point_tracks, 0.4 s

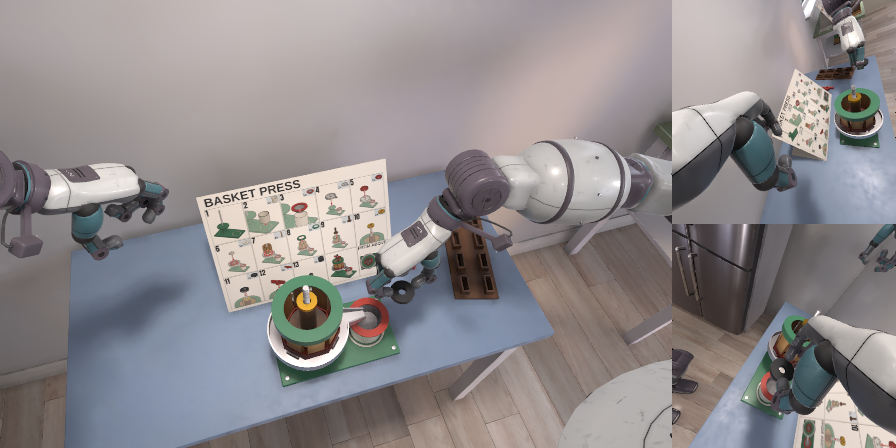R 122 123 848, 0 66 75, -95 24 -20, 22, tips 24 29 134, 25 86 136, 8 56 80. L -317 13 704, -1 56 83, -63 64 -44, 23, tips 24 -28 133, 25 -88 135, 8 -54 93. Base. Camera 1018, 3 -56 -83
0: (407.1, 248.9, 0.758)
1: (409.9, 285.3, 0.852)
2: (389.5, 291.2, 0.844)
3: (0.024, 0.029, 0.134)
4: (0.025, 0.086, 0.136)
5: (0.008, 0.056, 0.080)
10: (100.1, 182.8, 0.605)
11: (121.3, 240.4, 0.695)
12: (144.1, 222.3, 0.714)
13: (0.024, -0.028, 0.133)
14: (0.025, -0.088, 0.135)
15: (0.008, -0.054, 0.093)
base: (0.000, 0.000, 0.000)

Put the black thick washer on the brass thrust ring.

0: (359.2, 237.5, 0.709)
1: (361.9, 279.7, 0.801)
2: (347.1, 281.4, 0.797)
3: (0.025, 0.043, 0.129)
4: (0.027, 0.072, 0.130)
10: (100.0, 182.9, 0.604)
11: (121.3, 240.5, 0.695)
12: (144.1, 222.3, 0.714)
